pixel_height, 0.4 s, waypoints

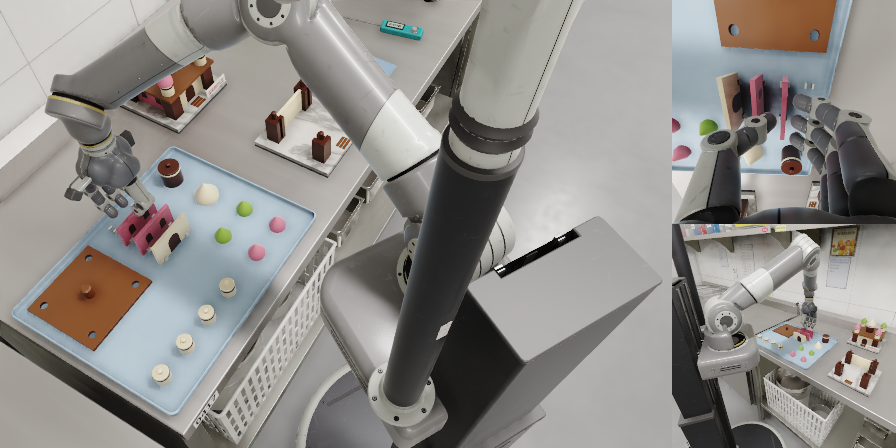R -406 935 683, 1 100 1, -87 0 49, 19, tips 0 -22 176, 30 20 178, 0 20 178, -30 20 178. Base. Camera 1031, 1 83 56, 100 -1 0

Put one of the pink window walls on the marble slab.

R132213057499500501501t500500500i500500500m500500500r500500500 B500500500
